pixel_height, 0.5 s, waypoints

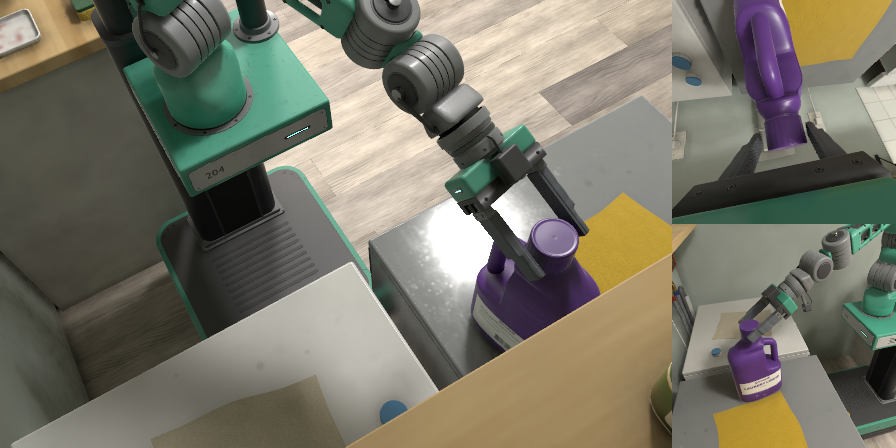R 204 735 404, 58 53 -62, 73 0 68, 73. Camera 1007, -7 85 52, 100 8 0

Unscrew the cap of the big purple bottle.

R552248272500563500500
